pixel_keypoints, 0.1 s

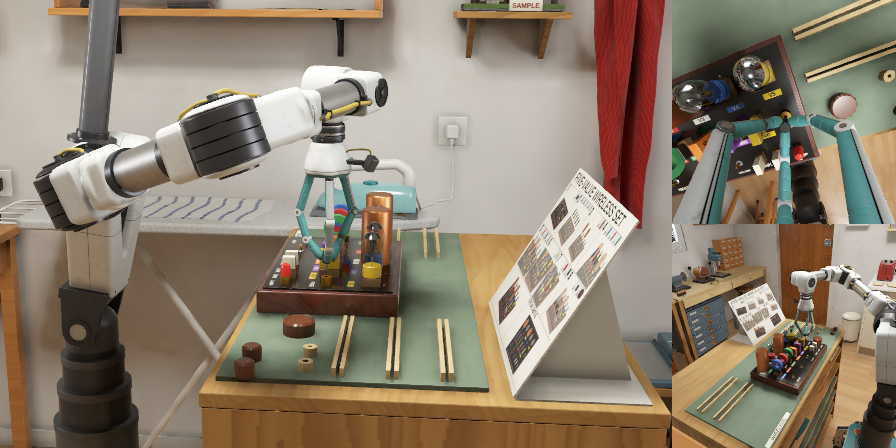R -15 54 1564, 0 97 25, -82 14 -56, 10, tips 0 -9 200, 10 7 198, -10 7 198. Base. Camera 527, 1 -97 -23

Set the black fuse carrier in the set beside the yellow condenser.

R491447500501543502481549498t500524490i474484488m526482486 B500500500
